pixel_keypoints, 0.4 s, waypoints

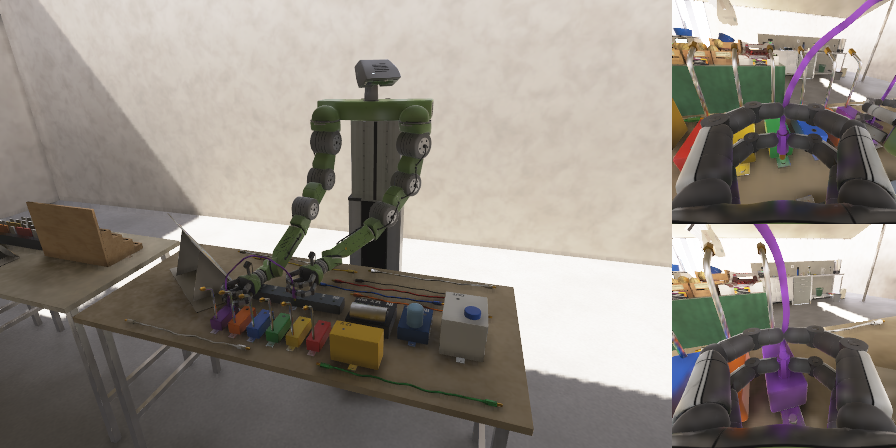R -391 267 1365, -54 35 -76, -84 -16 52, 0, tips 18 -7 129, 18 8 130, -18 11 129, -18 -12 129. L -154 229 1337, -55 37 -75, -84 -20 51, 0, tips 19 7 129, 18 -8 131, -18 -13 130, -18 12 129. Base. Camera 827, -3 -93 -38

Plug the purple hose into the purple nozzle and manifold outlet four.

R415591507394617508390615508t500500498i500495495m500494496r500507496 L475573499452596499457598499t500483486i500528477m500527480r500475480
